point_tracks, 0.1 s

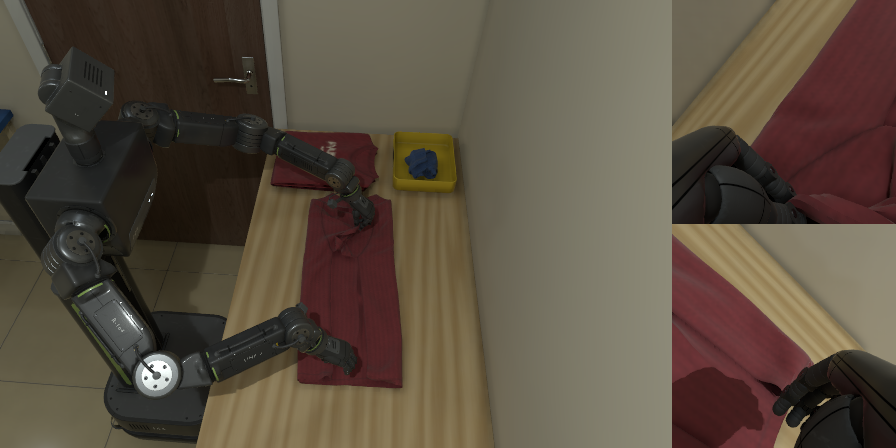R 1 336 1282, -4 65 76, 100 6 0, 35, tips 13 16 105, 18 63 105, 3 64 105, -10 63 103, -23 65 92. L 71 6 1602, -17 61 78, -94 -33 6, 0, tips 12 -35 106, 16 -45 106, 4 -41 106, -10 -38 102, -24 -40 92. Base. Camera 1265, 1 -65 -76
0: (337.1, 335.9, 1.190)
1: (324.1, 358.8, 1.282)
2: (346.4, 360.0, 1.282)
3: (0.013, 0.016, 0.105)
4: (0.018, 0.063, 0.105)
5: (0.003, 0.064, 0.105)
6: (-0.010, 0.063, 0.103)
7: (-0.023, 0.065, 0.092)
10: (366.2, 199.9, 1.508)
11: (354.8, 223.8, 1.602)
12: (361.0, 226.0, 1.601)
13: (0.012, -0.035, 0.106)
14: (0.016, -0.045, 0.106)
15: (0.004, -0.041, 0.106)
16: (-0.010, -0.038, 0.102)
17: (-0.024, -0.040, 0.092)
base: (0.000, 0.000, 0.000)

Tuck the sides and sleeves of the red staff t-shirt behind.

0: (337.1, 335.8, 1.191)
1: (324.0, 358.6, 1.282)
2: (346.5, 359.9, 1.282)
3: (0.013, 0.015, 0.105)
6: (-0.010, 0.064, 0.103)
10: (366.5, 200.2, 1.509)
11: (355.1, 224.0, 1.603)
12: (361.2, 226.1, 1.602)
13: (0.015, -0.054, 0.099)
14: (0.017, -0.032, 0.102)
15: (0.004, -0.035, 0.103)
